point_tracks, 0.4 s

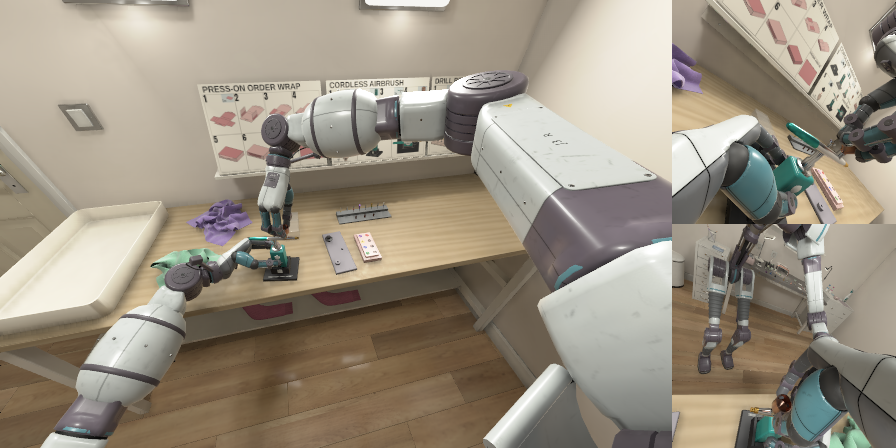R -152 10 643, 2 76 65, -31 62 -72, 14, tips 20 38 152, 30 78 154, 6 68 153. L -191 103 721, 97 17 20, 5 64 -76, 30, tips 21 -32 153, 29 -82 155, 6 -83 155. Camera 610, 0 -77 -64
0: (273.9, 190.8, 0.566)
1: (284.9, 222.8, 0.656)
2: (279.1, 230.4, 0.631)
3: (0.020, 0.038, 0.152)
4: (0.030, 0.078, 0.154)
5: (0.006, 0.068, 0.153)
10: (236.2, 249.7, 0.696)
11: (274.3, 261.0, 0.701)
12: (276.7, 249.3, 0.740)
13: (0.021, -0.032, 0.153)
14: (0.029, -0.082, 0.155)
15: (0.006, -0.083, 0.155)

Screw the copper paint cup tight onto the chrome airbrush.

0: (275.0, 190.2, 0.566)
1: (286.0, 225.4, 0.645)
2: (278.9, 227.3, 0.639)
3: (0.023, 0.054, 0.148)
4: (0.029, 0.066, 0.150)
5: (0.006, 0.064, 0.152)
10: (236.1, 249.9, 0.696)
11: (274.6, 259.3, 0.707)
12: (276.3, 251.1, 0.734)
13: (0.023, -0.059, 0.145)
14: (0.029, -0.064, 0.148)
15: (0.006, -0.074, 0.151)
